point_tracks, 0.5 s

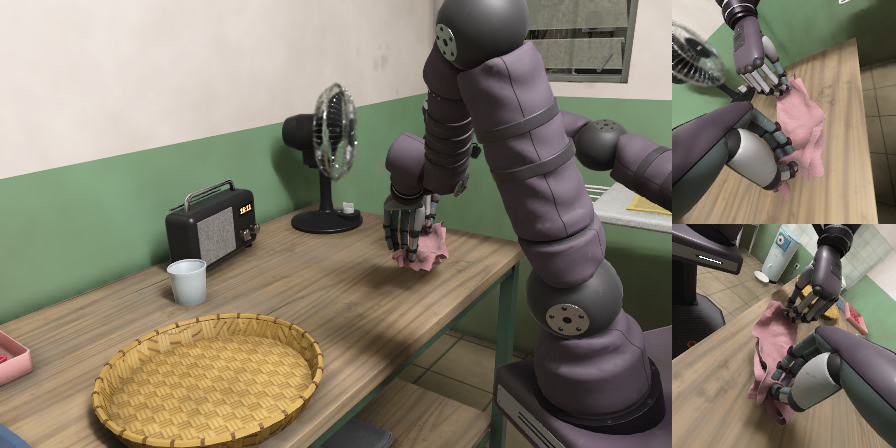R 215 6 1288, 4 95 32, -54 29 -79, 0, tips 13 31 140, 21 46 141, 3 45 141, -13 43 136, -28 44 121. L 155 59 1134, 3 94 33, -2 33 -94, 2, tips 15 -29 140, 21 -46 141, 4 -47 141, -13 -42 136, -28 -45 121. Camera 1339, -3 -95 -32
0: (428.1, 175.4, 1.249)
1: (428.9, 224.2, 1.295)
2: (425.4, 226.7, 1.280)
3: (0.013, 0.031, 0.140)
4: (0.021, 0.046, 0.141)
5: (0.003, 0.045, 0.141)
6: (-0.013, 0.043, 0.136)
7: (-0.028, 0.044, 0.121)
10: (411.4, 195.8, 1.095)
11: (411.1, 253.9, 1.124)
12: (409.9, 249.8, 1.145)
13: (0.015, -0.029, 0.140)
14: (0.021, -0.046, 0.141)
15: (0.004, -0.047, 0.141)
16: (-0.013, -0.042, 0.136)
17: (-0.028, -0.045, 0.121)

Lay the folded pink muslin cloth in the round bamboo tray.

0: (420.5, 162.3, 1.212)
1: (421.1, 213.1, 1.258)
2: (417.3, 215.4, 1.243)
3: (0.016, 0.045, 0.137)
4: (0.020, 0.039, 0.139)
5: (0.004, 0.041, 0.139)
10: (401.0, 182.4, 1.059)
11: (400.7, 242.7, 1.088)
12: (400.0, 239.1, 1.107)
13: (0.016, -0.041, 0.136)
14: (0.020, -0.039, 0.138)
15: (0.004, -0.044, 0.139)
16: (-0.013, -0.043, 0.136)
